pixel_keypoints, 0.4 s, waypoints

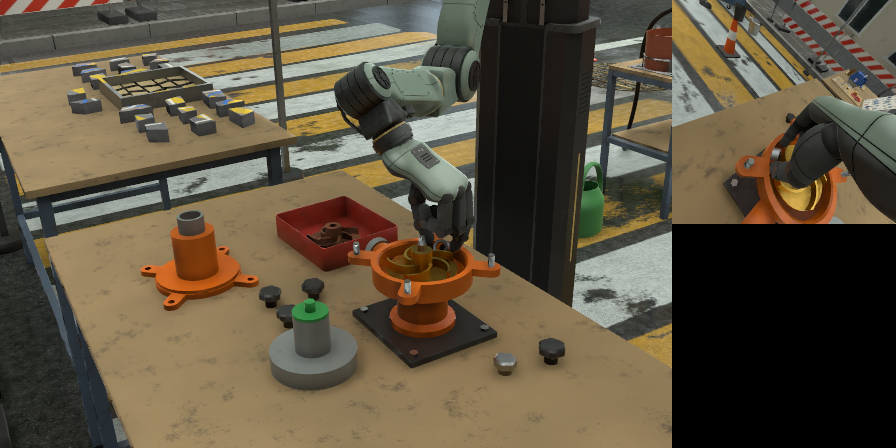R 167 21 1211, 8 89 44, 77 22 -59, 16, tips 19 32 148, 20 81 150, 8 53 90, -13 49 80. Base. Camera 1440, -5 -91 -41

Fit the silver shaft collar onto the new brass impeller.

R602419502593519503614528500t500499501i500500500m500500500r500500500
